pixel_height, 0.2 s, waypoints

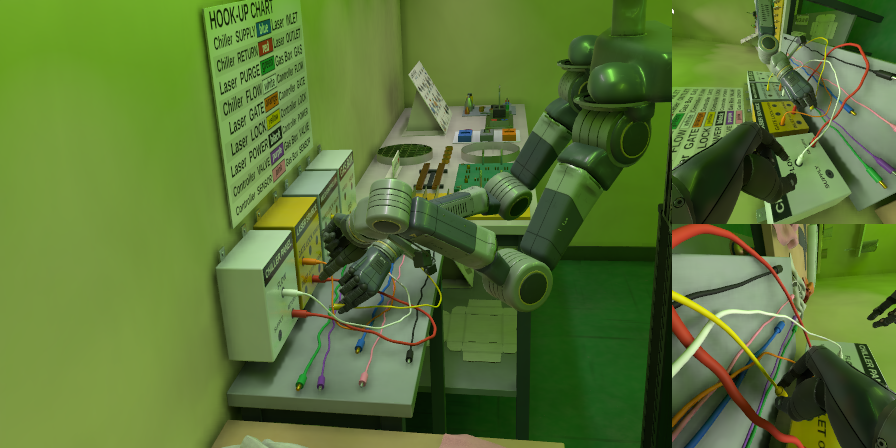R -35 690 1382, -73 68 9, -15 -3 -99, 1, tips 10 34 125, 16 55 126, 7 44 64, -10 41 57, -22 41 52. L -54 510 1172, -69 71 15, -21 0 -98, 11, tips 15 -29 124, 15 -66 125, 6 -44 74, -10 -40 66, -22 -39 59. Base. Camera 730, -3 34 94, 100 8 0

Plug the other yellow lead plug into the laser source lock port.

R354259132502506491499t508530488i506471487m500501499r499501499l500501499 L327269219500499499501t500500500i500500500m500500499r500500500l500500500 B500500500
